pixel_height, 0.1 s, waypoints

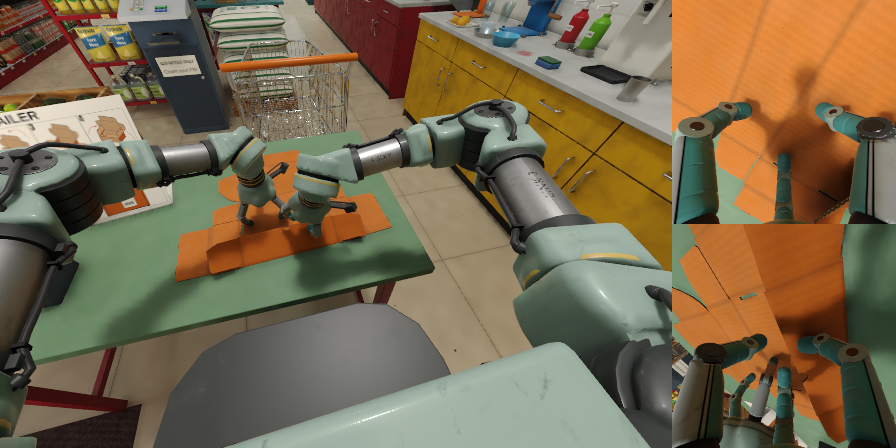R -78 485 425, -20 90 38, -54 22 -81, 42, tips 0 -30 146, 22 13 143, -27 16 147. L -204 518 480, -7 97 21, 97 12 -22, 81, tips 0 48 146, 42 -24 146, -42 -24 147. Base. Camera 541, 0 77 64, 100 0 0

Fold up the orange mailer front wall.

R305220056500500501498t500505500i504503505m505497500 L265214005501500499504t500504501i500500500m496508501 B500500500
